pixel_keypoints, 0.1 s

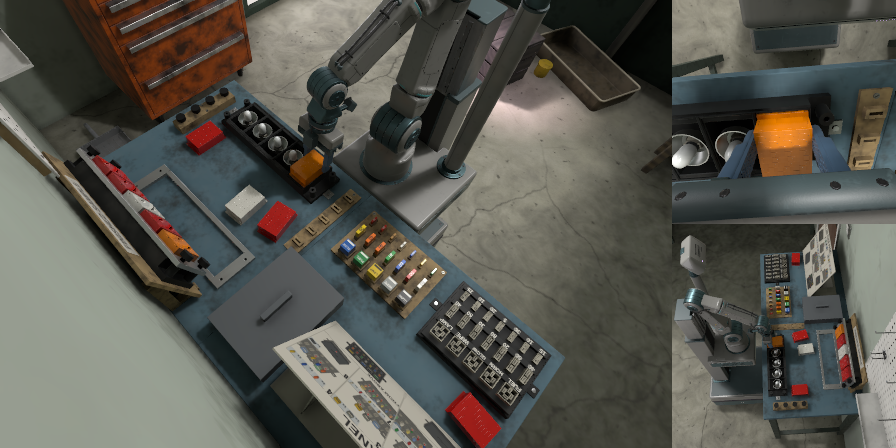R -50 -168 1009, -14 55 82, 71 63 -30, 57. Base. Camera 873, 5 -47 -88

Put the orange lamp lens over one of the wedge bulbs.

R485351500468388502492418498 B500500500
